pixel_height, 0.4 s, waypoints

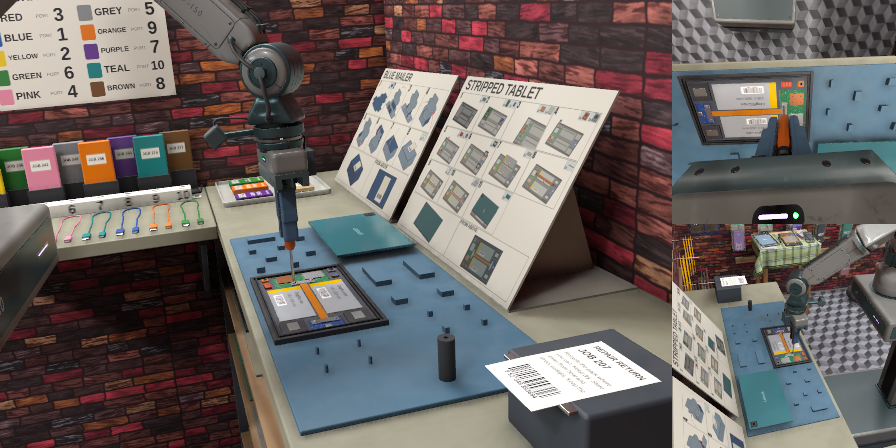R -88 266 907, 0 100 0, -30 0 95, 15. Base. Camera 359, -2 28 96, 100 8 0

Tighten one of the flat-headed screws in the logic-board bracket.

R287228096500414500485 B500500500
